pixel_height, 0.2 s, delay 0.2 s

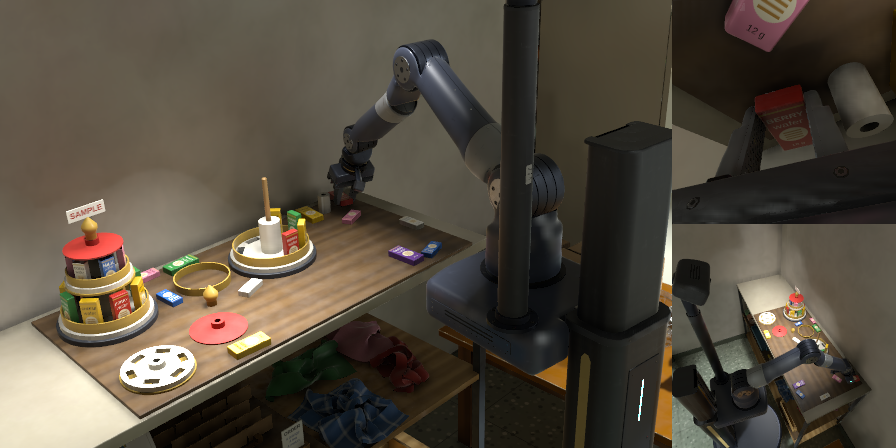R -31 853 2008, -22 89 41, -89 -1 -45, 35. Base. Camera 890, -3 42 91, 100 6 0

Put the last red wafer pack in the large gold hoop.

R342174101466536515495 B500500500
